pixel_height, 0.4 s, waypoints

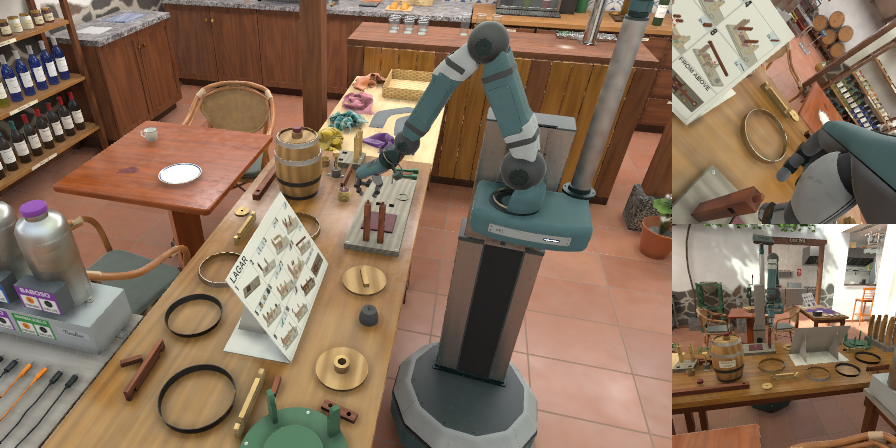R 108 834 1368, 5 98 17, -96 0 27, 16, tips 15 25 124, 16 68 125, 6 43 74. Base. Camera 1049, 0 57 82, 100 0 0

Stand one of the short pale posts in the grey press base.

R363191216502497500504t500496500i500504500m500500500 B500500500
